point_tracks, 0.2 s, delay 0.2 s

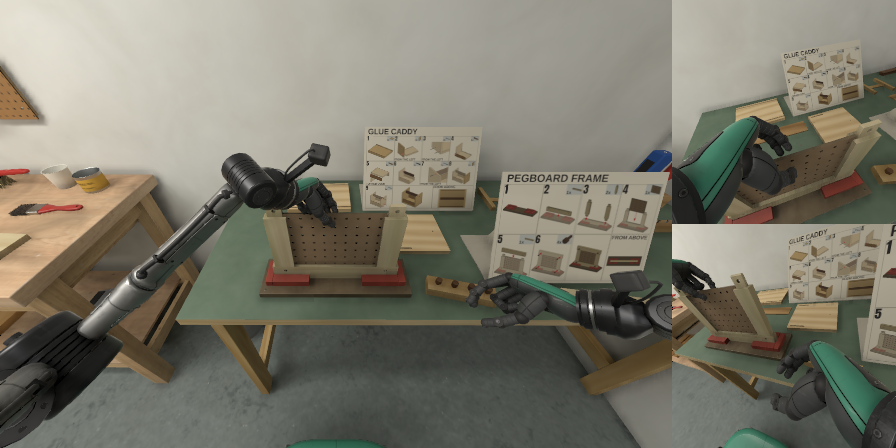R 278 165 449, -75 57 34, -6 -57 82, 30, tips 14 24 124, 23 69 126, 6 70 125, -10 40 66, -22 39 59. L -12 -17 518, 51 62 59, 2 68 -73, 25, tips 15 -27 124, 24 -66 126, 6 -67 125, -10 -40 66, -22 -39 60. Base. Head 0 39. Camera 557, 0 -75 -66
0: (546.6, 278.8, 0.408)
1: (488.1, 321.5, 0.429)
2: (473.3, 298.6, 0.470)
3: (0.014, 0.024, 0.124)
4: (0.023, 0.069, 0.126)
5: (0.006, 0.070, 0.125)
6: (-0.010, 0.040, 0.066)
7: (-0.022, 0.039, 0.059)
10: (296.6, 174.8, 0.447)
11: (329.7, 222.2, 0.502)
12: (329.6, 208.9, 0.534)
13: (0.015, -0.027, 0.124)
14: (0.024, -0.066, 0.126)
15: (0.006, -0.067, 0.125)
16: (-0.010, -0.040, 0.066)
17: (-0.022, -0.039, 0.060)
base: (0.000, 0.000, 0.000)
head: (0.002, 0.680)

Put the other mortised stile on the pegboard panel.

0: (546.6, 278.8, 0.408)
1: (488.1, 321.4, 0.429)
2: (473.3, 298.7, 0.470)
3: (0.015, 0.025, 0.124)
4: (0.024, 0.068, 0.125)
5: (0.007, 0.069, 0.125)
6: (-0.010, 0.040, 0.065)
7: (-0.021, 0.039, 0.059)
10: (280.0, 152.4, 0.411)
11: (318.9, 206.2, 0.461)
12: (319.9, 193.4, 0.495)
15: (0.007, -0.067, 0.125)
17: (-0.021, -0.039, 0.060)
head: (0.003, 0.680)
